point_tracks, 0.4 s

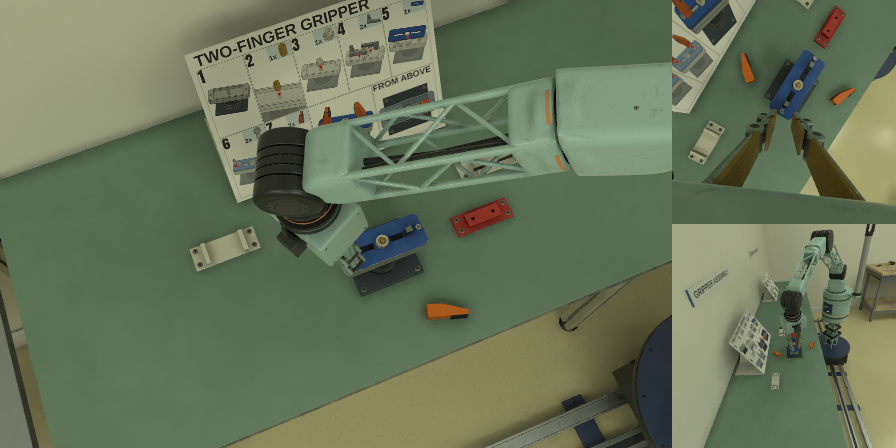R 7 48 1186, 18 32 93, 72 60 -35, 32. Base. Camera 1244, -1 -37 -93
0: (325.2, 229.5, 1.074)
1: (328.0, 242.9, 1.195)
2: (351.2, 262.7, 1.177)
base: (0.000, 0.000, 0.000)

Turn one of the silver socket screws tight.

0: (341.1, 229.3, 1.086)
1: (330.1, 248.5, 1.204)
2: (356.8, 264.6, 1.192)
